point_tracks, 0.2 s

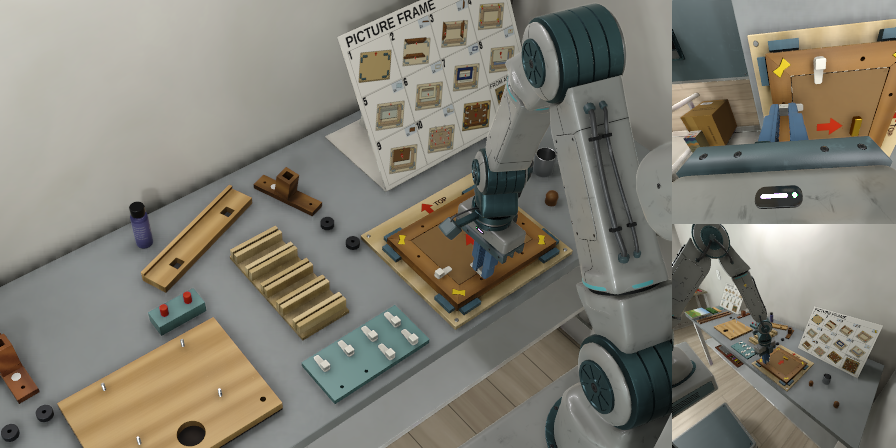R 248 72 1522, 0 68 73, -60 -58 55, 11. Base. Camera 1224, 0 -68 -73
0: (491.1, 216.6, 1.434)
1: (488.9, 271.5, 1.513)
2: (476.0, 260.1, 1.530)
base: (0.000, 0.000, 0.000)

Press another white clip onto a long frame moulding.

0: (490.4, 220.5, 1.441)
1: (485.8, 272.9, 1.523)
2: (477.7, 265.6, 1.534)
